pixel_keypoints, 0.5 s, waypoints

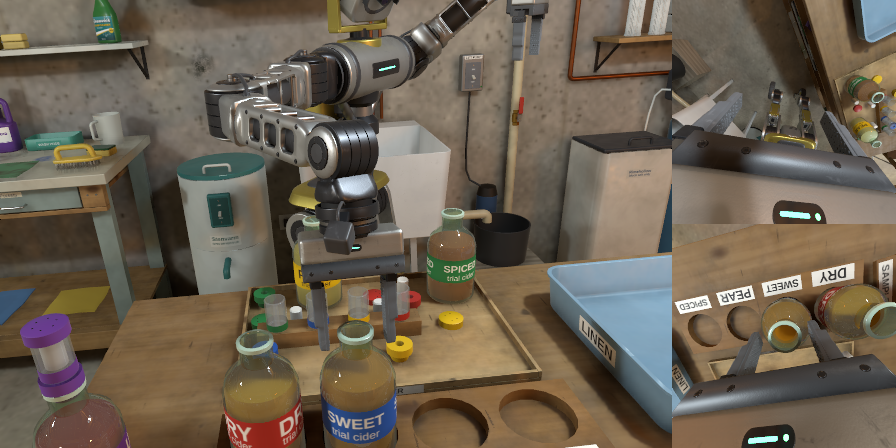R 24 125 584, 8 98 19, -99 10 -9, 64. L 408 -369 1099, 5 92 38, -57 34 -74, 110. Base. Camera 529, -5 -92 -38

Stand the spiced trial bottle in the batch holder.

R513445554555586551486600549 L693152500 B500500500
